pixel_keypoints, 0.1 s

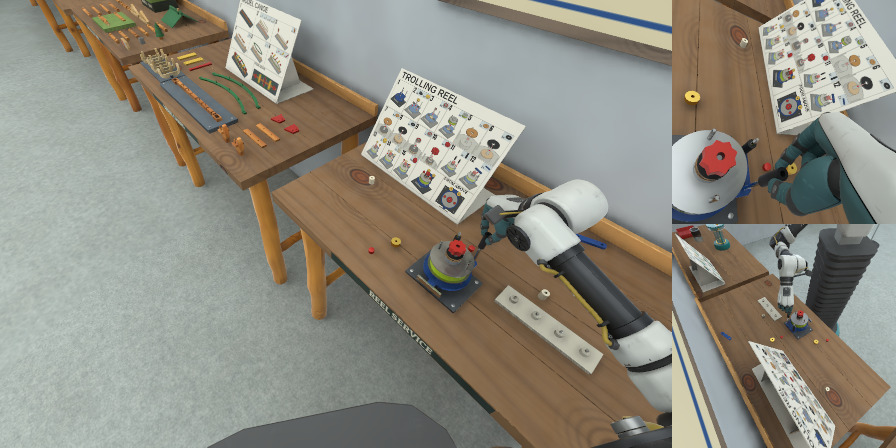R 335 24 707, 0 65 76, -9 -76 65, 3, tips 15 34 124, 16 58 126, 7 45 63, -10 42 56, -22 42 51. Base. Camera 1555, 0 -65 -76

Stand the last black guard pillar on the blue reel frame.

R672458503651520506648512500t501510497i501490497m500500500r500500500l500500500 B500500500
